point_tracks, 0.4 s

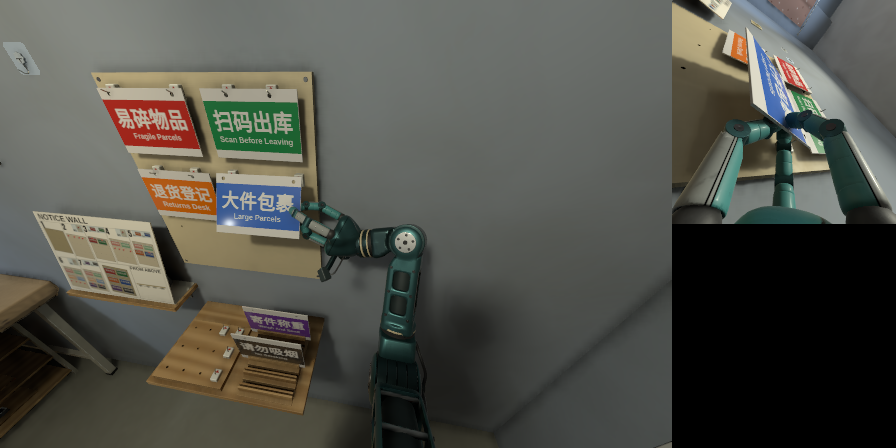R -86 -27 494, -88 -48 7, 35 -72 -60, 0, tips 0 -7 151, 9 5 152, -5 3 152. Base. Head 86 33. Camera 734, 0 -84 -54
0: (343.6, 237.1, 0.486)
1: (294.8, 214.2, 0.500)
2: (297.0, 207.4, 0.488)
3: (0.000, -0.007, 0.151)
4: (0.009, 0.005, 0.152)
5: (-0.005, 0.003, 0.152)
base: (0.000, 0.000, 0.000)
head: (1.501, 0.576)

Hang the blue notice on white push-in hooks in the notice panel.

0: (343.7, 236.1, 0.504)
1: (295.5, 216.9, 0.524)
2: (300.4, 203.0, 0.499)
3: (0.000, 0.014, 0.138)
4: (-0.018, -0.010, 0.130)
5: (0.021, -0.012, 0.129)
